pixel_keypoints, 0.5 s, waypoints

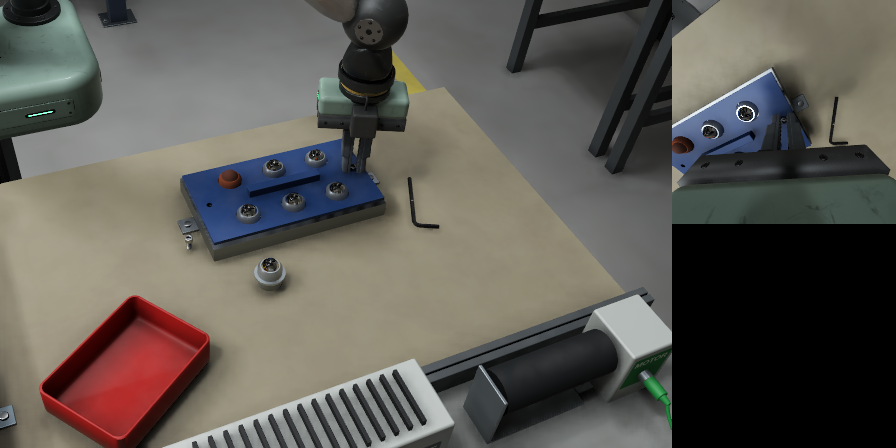R 24 -84 1075, -9 70 71, 99 3 10, 8. Camera 751, 9 -69 -71

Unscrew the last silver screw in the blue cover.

R527299499513413495520400505
